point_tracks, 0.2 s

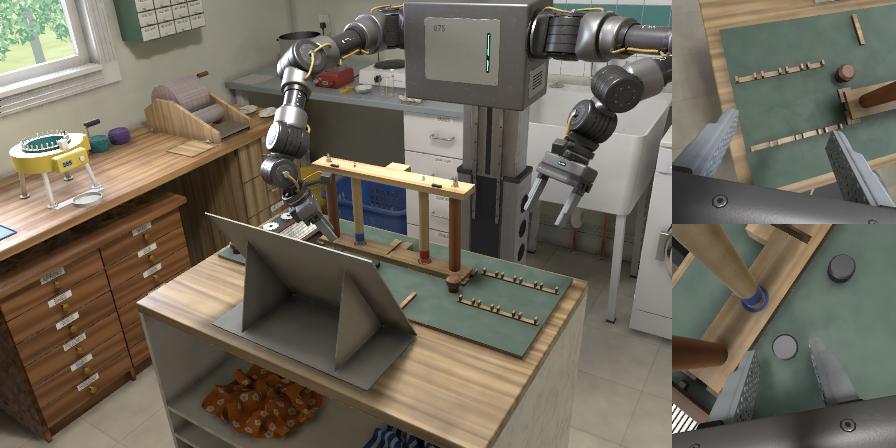R -16 20 1577, 57 69 44, 16 44 -89, 44. L 441 -22 1316, -40 90 17, -49 -37 79, 78. Base. Camera 826, -8 -89 -46
0: (300.3, 197.4, 1.524)
1: (326.9, 225.5, 1.605)
2: (330.7, 236.7, 1.549)
10: (570.9, 160.2, 1.295)
11: (527.3, 204.4, 1.355)
12: (562.2, 221.0, 1.278)
base: (0.000, 0.000, 0.000)

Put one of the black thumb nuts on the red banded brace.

0: (303.5, 205.3, 1.536)
1: (329.7, 232.8, 1.618)
2: (333.7, 244.2, 1.562)
10: (570.9, 160.1, 1.295)
11: (527.4, 204.3, 1.355)
12: (562.2, 220.9, 1.278)
